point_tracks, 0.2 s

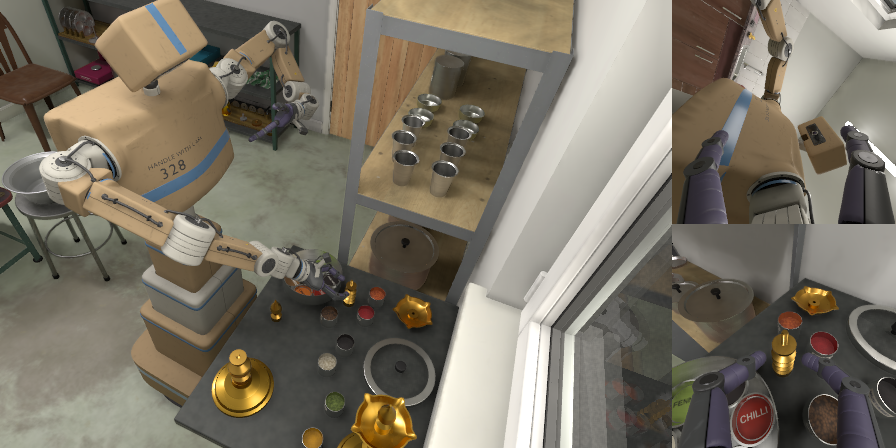R 20 183 1279, 74 34 58, 21 70 -68, 40, tips 0 -29 146, 0 28 146. L -214 -300 1288, -49 41 -77, 59 -50 -64, 126, tips 0 75 146, 0 -74 147. Base. Camera 1119, 7 -71 -70
0: (310.5, 273.6, 1.209)
1: (339.7, 276.7, 1.299)
2: (344.2, 293.0, 1.258)
3: (0.000, -0.029, 0.146)
4: (0.000, 0.028, 0.146)
10: (286.3, 113.4, 1.380)
11: (275.3, 105.8, 1.241)
12: (251.8, 137.5, 1.335)
13: (0.000, 0.075, 0.146)
14: (0.000, -0.074, 0.147)
base: (0.000, 0.000, 0.000)

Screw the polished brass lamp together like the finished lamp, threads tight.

0: (314.7, 276.1, 1.222)
1: (343.4, 279.0, 1.312)
2: (348.0, 295.4, 1.270)
3: (0.000, -0.031, 0.147)
4: (0.000, 0.030, 0.147)
10: (286.2, 113.4, 1.381)
11: (275.2, 105.8, 1.242)
12: (251.7, 137.5, 1.335)
